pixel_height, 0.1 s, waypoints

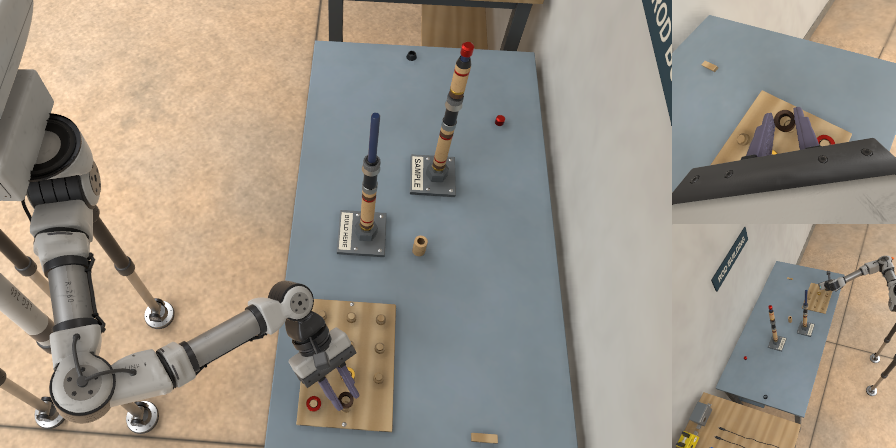R 18 1198 307, 44 68 -59, -81 1 -59, 28. Base. Camera 1267, 0 87 49, 100 0 0

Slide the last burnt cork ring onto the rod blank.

R344388095500501500497 B500500500
